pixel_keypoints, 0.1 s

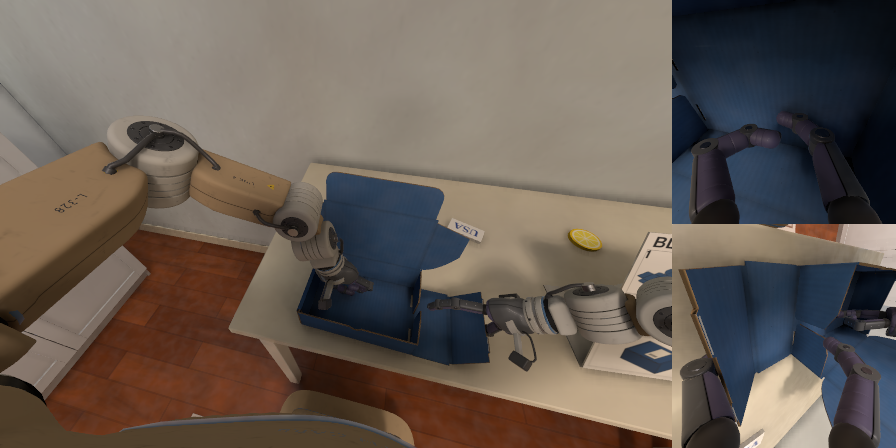R 246 204 537, -61 31 73, -73 -58 -36, 94, tips 0 -56 146, 0 55 147. L 37 168 619, 31 58 75, -92 0 38, 0, tips 0 0 145, 0 -11 108. Base. Camera 1371, 0 -67 -75

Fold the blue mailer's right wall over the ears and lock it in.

R677627466623646469598610461t500500500i500500500 L498570509507600512519603504t500519508i500500500 B500500500
